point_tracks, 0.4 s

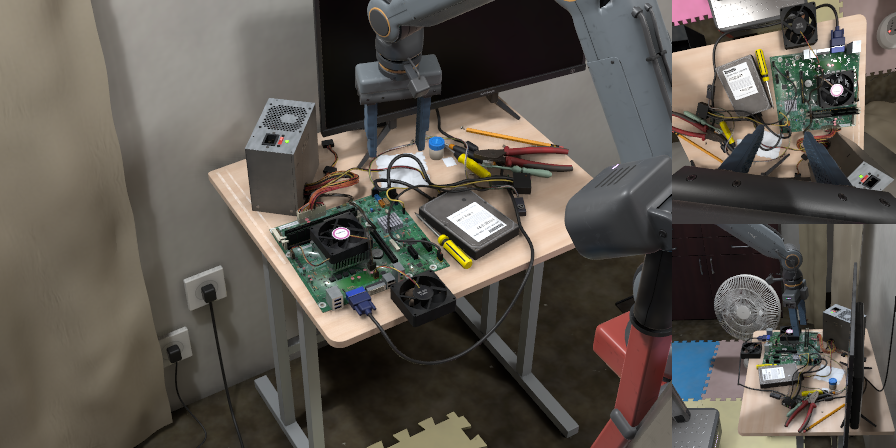R 100 -132 1863, 2 67 74, -98 14 -11, 70. Camera 1312, -4 -74 -67
0: (396.9, 88.6, 1.774)
1: (421.5, 139.8, 1.868)
2: (368.7, 147.1, 1.858)

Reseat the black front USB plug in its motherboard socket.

0: (396.2, 89.1, 1.772)
1: (421.0, 140.2, 1.866)
2: (368.1, 147.6, 1.856)
